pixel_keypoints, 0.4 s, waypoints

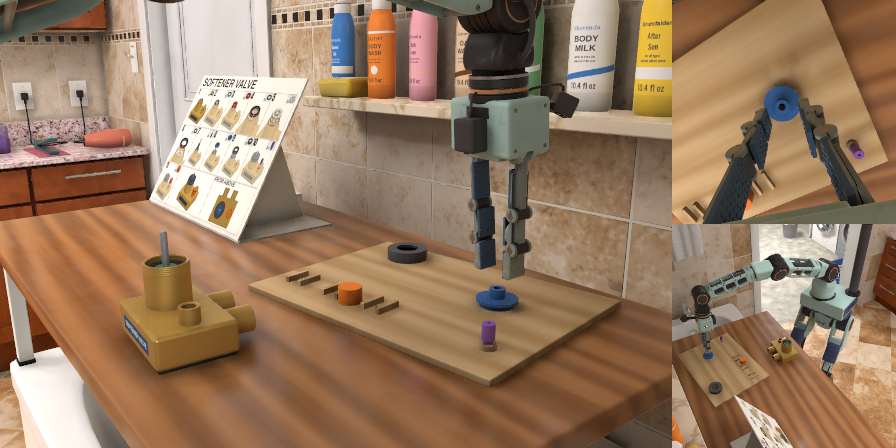R 190 36 759, 7 96 28, 49 21 -84, 34. Base. Camera 302, -2 -97 -25

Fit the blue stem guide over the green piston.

R656434514643572514675591515 B500500500
